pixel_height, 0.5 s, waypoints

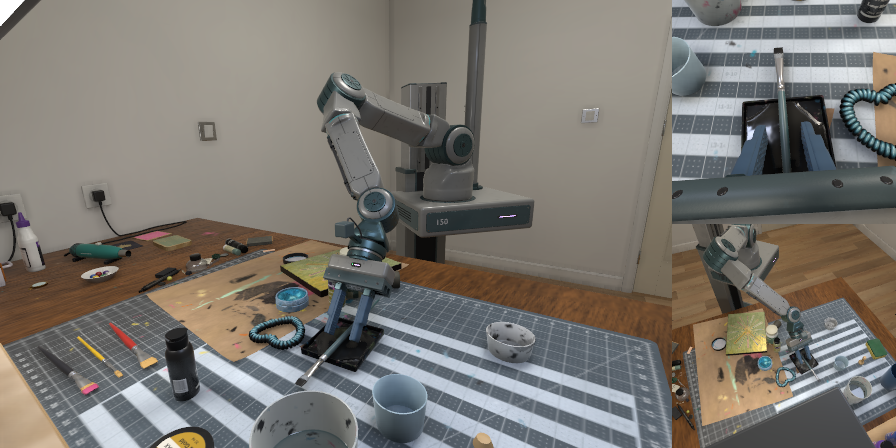R -3 309 489, -34 76 -56, -86 -1 51, 36. Camera 344, -1 25 97, 100 5 0

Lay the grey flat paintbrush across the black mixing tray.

R347295086500500500521
